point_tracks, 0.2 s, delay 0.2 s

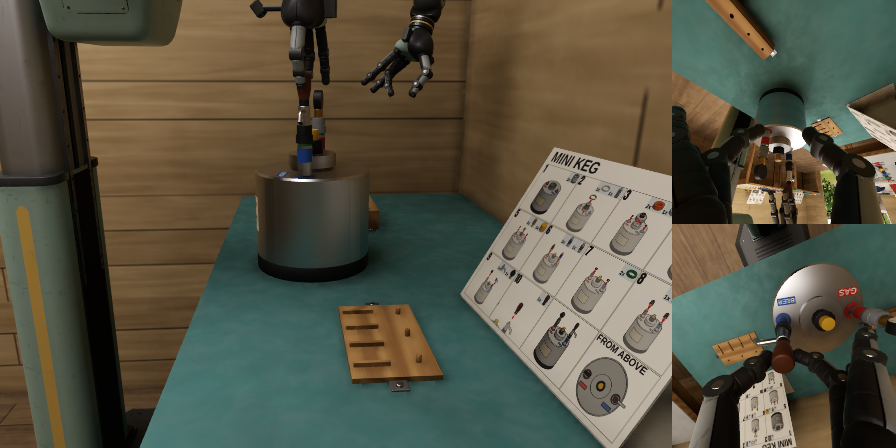R -57 -258 942, -1 96 28, 19 -27 94, 19, tips 0 -20 144, 23 86 142, 0 17 146, -23 82 144. L 157 -317 1260, -29 95 -8, 76 18 -62, 42, tips 0 31 145, 23 -102 129, 0 -29 147, -23 -101 131. Base. Camera 388, 0 -96 -28
0: (302.5, 4.5, 0.908)
1: (299.9, 77.5, 0.923)
2: (305.4, 77.2, 0.960)
3: (0.000, -0.020, 0.144)
4: (0.023, 0.086, 0.142)
5: (0.000, 0.017, 0.146)
6: (-0.023, 0.082, 0.144)
10: (415.5, 42.2, 1.270)
11: (412.6, 89.3, 1.240)
12: (390.6, 88.8, 1.279)
13: (0.000, 0.031, 0.145)
14: (0.023, -0.102, 0.129)
15: (0.000, -0.029, 0.147)
16: (-0.023, -0.101, 0.131)
base: (0.000, 0.000, 0.000)

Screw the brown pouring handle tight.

0: (303.1, 4.4, 0.908)
1: (300.0, 77.3, 0.923)
2: (306.3, 77.0, 0.961)
3: (0.000, -0.021, 0.144)
4: (0.023, 0.087, 0.141)
5: (0.000, 0.018, 0.146)
6: (-0.023, 0.081, 0.144)
10: (415.5, 42.1, 1.270)
11: (412.8, 89.3, 1.240)
12: (390.5, 88.7, 1.279)
16: (-0.023, -0.103, 0.129)
